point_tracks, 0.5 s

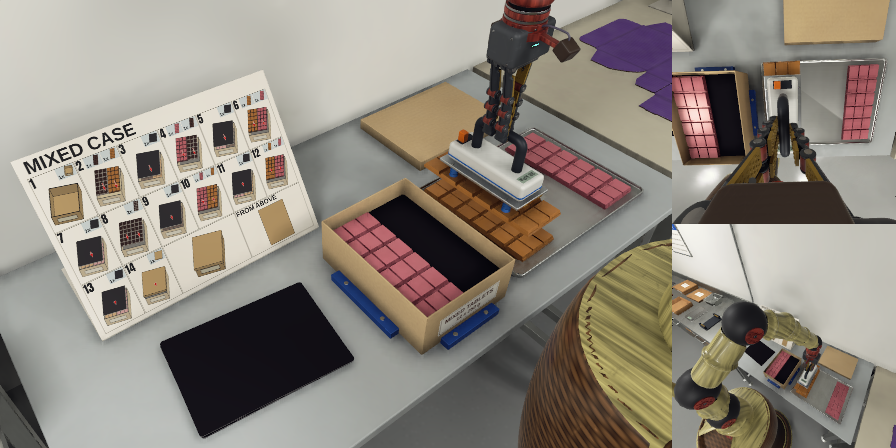R 275 -165 986, 1 73 69, 79 -43 44, 17. Base. Camera 778, -1 -72 -69
0: (515.8, 56.4, 0.904)
1: (494.0, 127.1, 0.978)
2: (509.0, 119.1, 0.994)
base: (0.000, 0.000, 0.000)

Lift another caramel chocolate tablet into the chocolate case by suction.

0: (482.2, 57.7, 0.814)
1: (460.7, 133.0, 0.893)
2: (474.4, 126.1, 0.905)
